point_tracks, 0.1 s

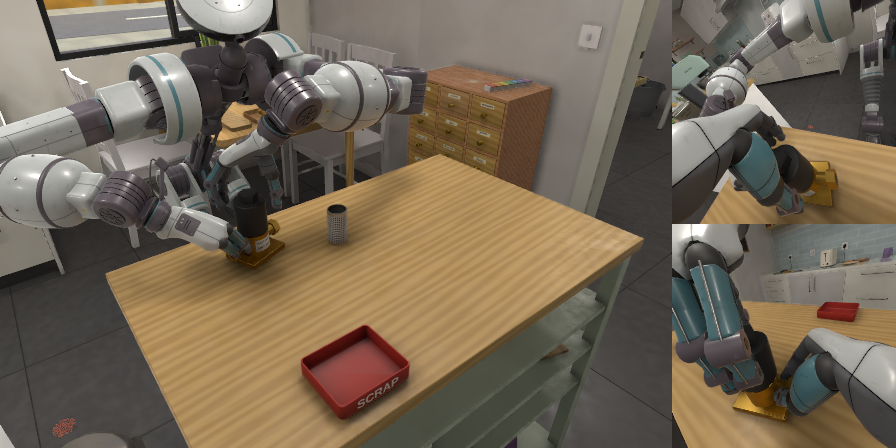R -213 48 1021, 39 37 85, 82 28 -50, 5, tips 22 42 153, 24 79 154, 9 55 78. L -186 -53 1008, 2 86 52, 99 4 -10, 97, tips 21 1 153, 30 -116 155, 6 -117 155. Camera 1463, -3 -85 -52
0: (202.2, 225.0, 0.919)
1: (232.6, 243.2, 1.027)
2: (240.9, 246.7, 1.014)
3: (0.022, 0.042, 0.153)
4: (0.024, 0.079, 0.154)
5: (0.009, 0.055, 0.078)
10: (241.5, 145.8, 0.946)
11: (275.1, 199.4, 1.002)
12: (221.8, 197.5, 1.014)
13: (0.021, 0.001, 0.153)
14: (0.030, -0.116, 0.155)
15: (0.006, -0.117, 0.155)

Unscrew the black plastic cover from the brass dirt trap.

0: (202.2, 224.8, 0.919)
1: (233.4, 243.4, 1.025)
2: (240.0, 246.2, 1.016)
3: (0.028, 0.076, 0.138)
4: (0.030, 0.043, 0.139)
10: (241.6, 146.0, 0.946)
11: (274.5, 199.5, 1.002)
12: (222.5, 197.8, 1.013)
13: (0.021, -0.001, 0.153)
14: (0.030, -0.115, 0.155)
15: (0.006, -0.114, 0.155)
